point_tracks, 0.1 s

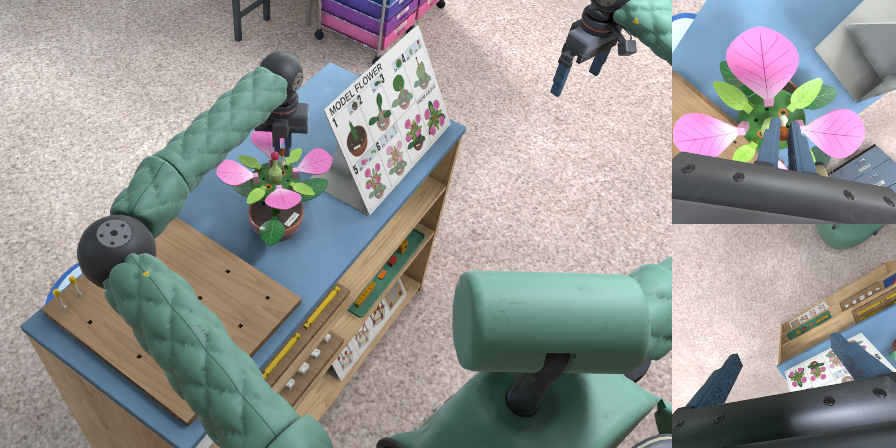R 489 -295 1398, -5 64 77, -80 43 -42, 110. L -118 -163 1514, -5 63 77, 100 5 2, 11. Camera 1293, 5 -64 -77
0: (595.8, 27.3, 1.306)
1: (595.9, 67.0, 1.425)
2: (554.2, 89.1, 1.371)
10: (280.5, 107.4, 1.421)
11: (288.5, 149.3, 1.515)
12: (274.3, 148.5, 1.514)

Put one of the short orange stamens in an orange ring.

0: (595.8, 27.3, 1.306)
1: (596.0, 67.0, 1.425)
2: (554.2, 89.1, 1.371)
10: (280.9, 108.1, 1.423)
11: (286.0, 149.8, 1.516)
12: (276.9, 149.3, 1.515)
